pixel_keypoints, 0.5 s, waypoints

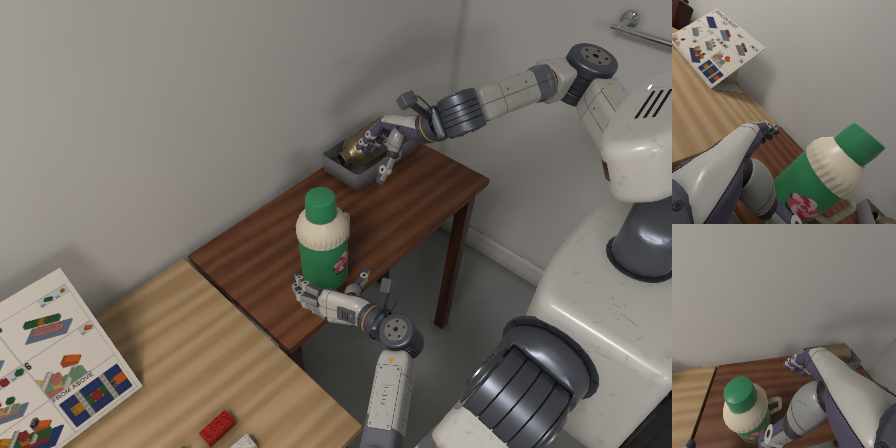R 73 -128 1063, -52 71 48, -30 -68 67, 95, tips 15 -9 124, 21 102 126, 4 102 126, -13 102 122, -28 101 104. L -9 106 1109, -13 -51 85, 99 -10 9, 96, tips 16 26 114, 21 -120 115, 4 -121 116, -12 -120 113, -28 -117 93. Base. Camera 1010, -3 -70 -72

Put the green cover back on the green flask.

R568334501545433499524379503t500500500i500500499m500500500r500499499l500500501 L502629495522568495468578495t500500500i500500500m500500500r500500500l500500500 B500500500
